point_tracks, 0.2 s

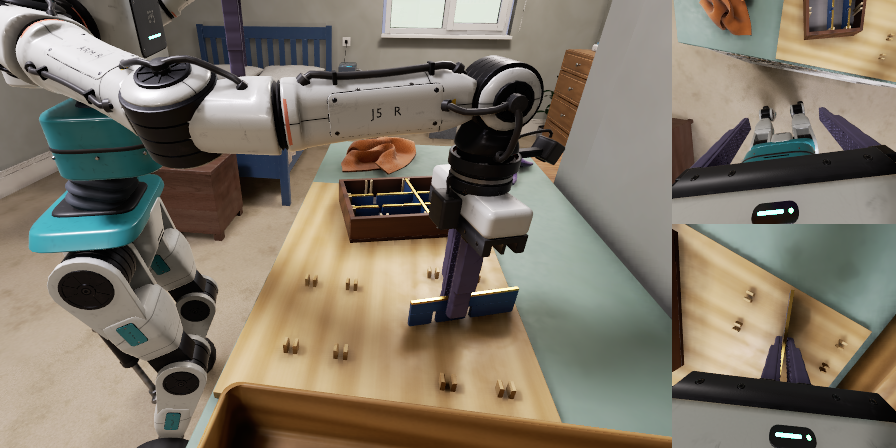R 151 101 484, 0 86 50, 19 49 -85, 9. L -186 -305 722, 0 86 50, 18 50 -85, 128. Base. Camera 373, 0 -86 -50
0: (469.5, 220.6, 0.423)
1: (447.5, 294.1, 0.496)
2: (457.9, 309.4, 0.471)
10: (229.8, -9.7, 0.662)
11: (236.8, 69.6, 0.659)
12: (239.5, 58.9, 0.785)
base: (0.000, 0.000, 0.000)

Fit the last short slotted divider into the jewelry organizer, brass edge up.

0: (469.4, 220.5, 0.423)
1: (449.0, 296.2, 0.492)
2: (456.3, 306.8, 0.475)
